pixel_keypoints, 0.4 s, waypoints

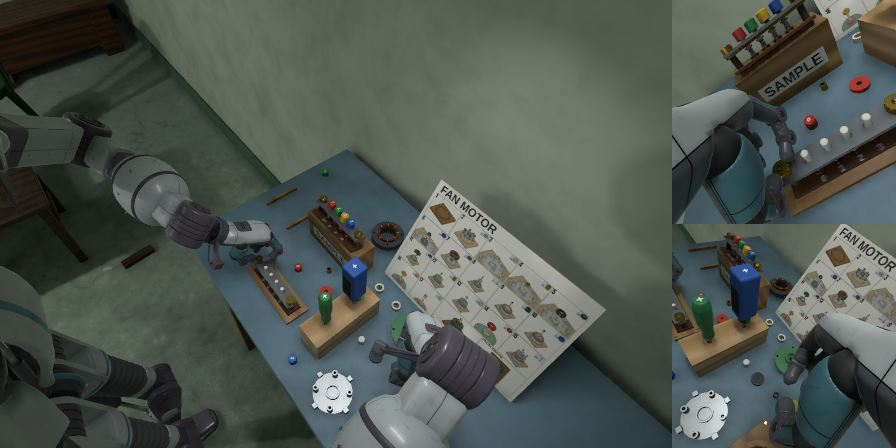R 116 257 810, -27 67 69, 32 -61 72, 8, tips 24 38 133, 26 78 136, 9 54 92. L -201 94 1137, 2 61 79, -80 48 -35, 0, tips 13 -43 133, 38 -69 135, 9 -56 87. Base. Camera 999, -2 -62 -79

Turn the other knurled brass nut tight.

R587655500t500499500i500500500m500500499 L415511501419556500428548503t505506500i494491500m500500500 B500500500
